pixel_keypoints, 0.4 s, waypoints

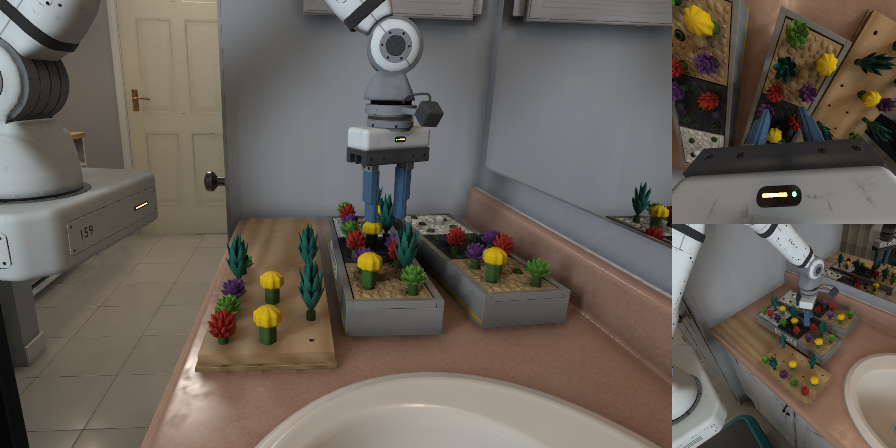R 72 -18 673, -2 96 29, -86 13 -50, 41. Base. Camera 302, 2 -96 -28

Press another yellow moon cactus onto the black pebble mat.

R441366395456496417426512382 B500500500
